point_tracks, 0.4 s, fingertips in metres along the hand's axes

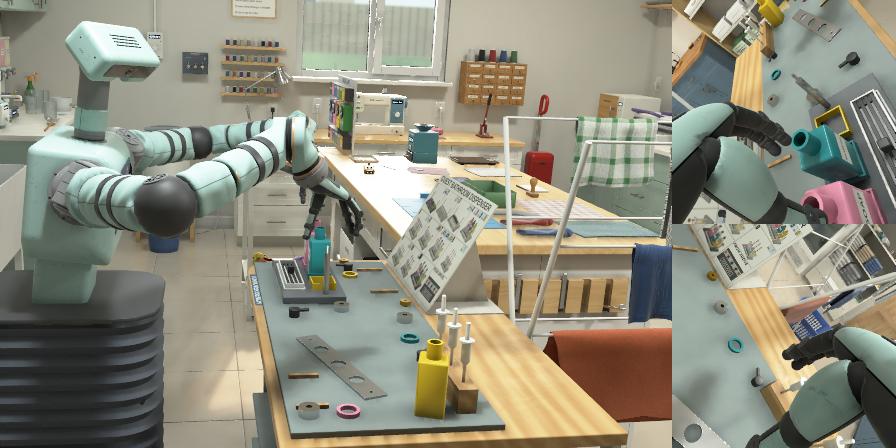R -9 15 1434, -4 97 24, 87 -8 49, 81, tips 12 -10 103, 20 89 104, 5 90 105. L -66 -53 1974, -5 96 26, -52 -25 82, 60, tips 13 -3 104, 20 -75 105, 5 -76 105. Base. Camera 631, 5 -97 -24
0: (332.7, 166.9, 1.405)
1: (305.7, 233.5, 1.410)
2: (353.4, 228.7, 1.458)
3 thumb: (0.012, -0.010, 0.103)
4 index: (0.020, 0.089, 0.104)
5 middle: (0.005, 0.090, 0.105)
10: (311.0, 155.3, 1.943)
11: (301.6, 198.5, 2.007)
12: (317.0, 205.6, 1.941)
13 thumb: (0.013, -0.003, 0.104)
14 index: (0.020, -0.075, 0.105)
15 middle: (0.005, -0.076, 0.105)
base: (0.000, 0.000, 0.000)

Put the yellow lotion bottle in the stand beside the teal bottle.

0: (332.6, 166.9, 1.405)
1: (305.7, 233.5, 1.409)
2: (353.3, 228.7, 1.458)
3 thumb: (0.012, -0.011, 0.103)
4 index: (0.019, 0.089, 0.104)
5 middle: (0.005, 0.089, 0.105)
10: (306.5, 146.9, 1.930)
11: (293.5, 191.3, 1.985)
12: (316.1, 197.0, 1.933)
13 thumb: (0.012, -0.003, 0.104)
